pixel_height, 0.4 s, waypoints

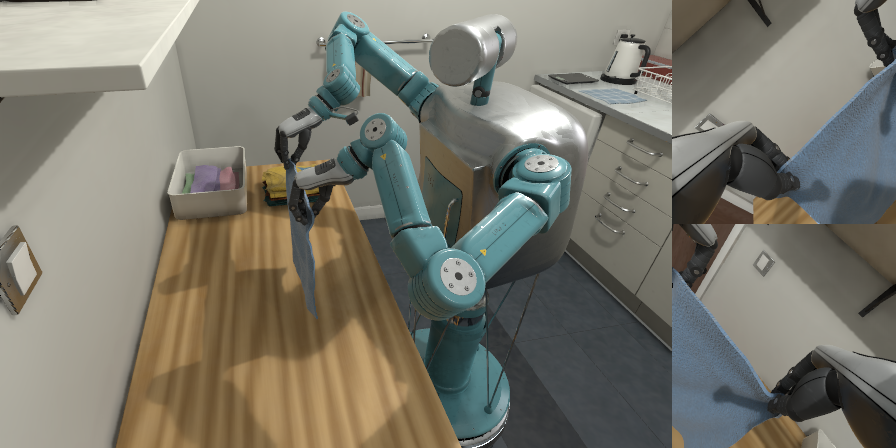R -114 448 926, -21 97 -7, -89 -22 -39, 0, tips 17 40 125, 22 53 126, 4 44 125. L -57 457 702, -20 98 1, 97 20 12, 0, tips 16 -39 125, 21 -51 126, 4 -51 125. Base. Camera 772, 0 56 83, 100 0 0

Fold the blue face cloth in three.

R288162323499503498500t504542476i497471484m502488492 L305213322497501500501t505457475i497528484m501514492 B500500500
